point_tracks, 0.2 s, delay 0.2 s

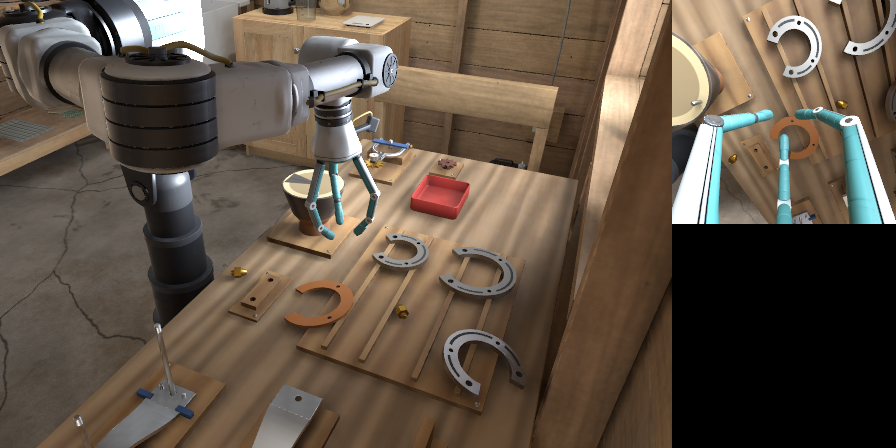R 12 5 953, 7 84 54, 17 52 -83, 40, tips 0 -26 200, 23 13 200, -23 14 199. Camera 630, 1 -84 -54
0: (336.8, 165.9, 0.888)
1: (338.7, 217.4, 0.978)
2: (344.9, 235.2, 0.928)
3: (0.000, -0.026, 0.200)
4: (0.023, 0.013, 0.200)
5: (-0.023, 0.014, 0.199)

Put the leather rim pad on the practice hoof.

0: (324.8, 209.8, 0.906)
1: (330.7, 260.1, 0.989)
2: (339.9, 276.8, 0.937)
